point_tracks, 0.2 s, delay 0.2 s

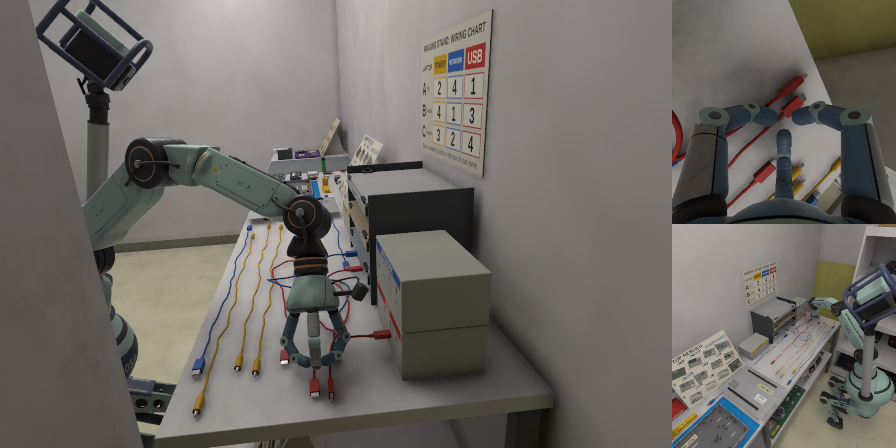R -31 235 660, 7 97 -21, -85 -5 -52, 20, tips 0 -17 133, 16 9 133, -16 9 133. Base. Camera 448, -6 -95 -31
0: (311.4, 292.1, 0.685)
1: (326.3, 364.4, 0.670)
2: (305.1, 367.7, 0.649)
3: (0.000, -0.017, 0.133)
4: (0.016, 0.009, 0.133)
5: (-0.016, 0.009, 0.133)
base: (0.000, 0.000, 0.000)

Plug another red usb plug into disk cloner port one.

0: (308.2, 297.4, 0.683)
1: (321.4, 370.3, 0.666)
2: (305.1, 373.2, 0.650)
3: (0.000, -0.016, 0.131)
4: (0.012, 0.007, 0.132)
5: (-0.012, 0.007, 0.131)
